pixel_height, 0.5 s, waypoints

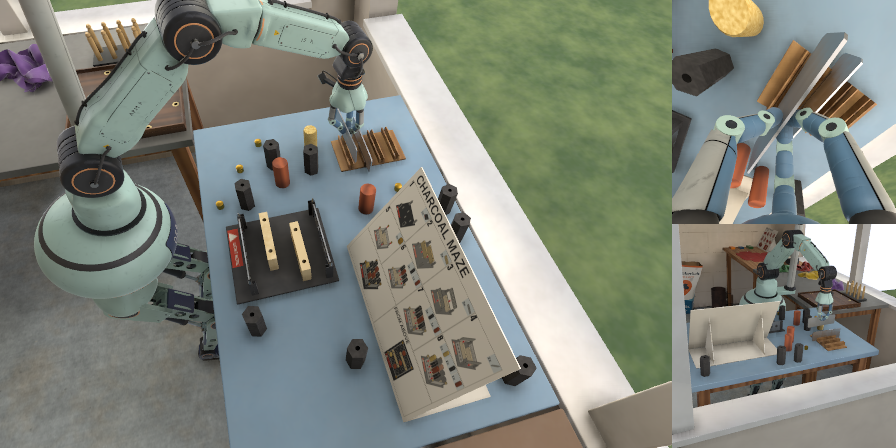R 42 818 843, -1 100 0, 95 1 31, 0, tips 0 -10 146, 6 4 146, -6 4 146. Base. Camera 932, 1 84 55, 100 -1 0

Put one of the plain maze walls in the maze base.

R321140150500437503499t500511494i489491493m511492492 B500500500
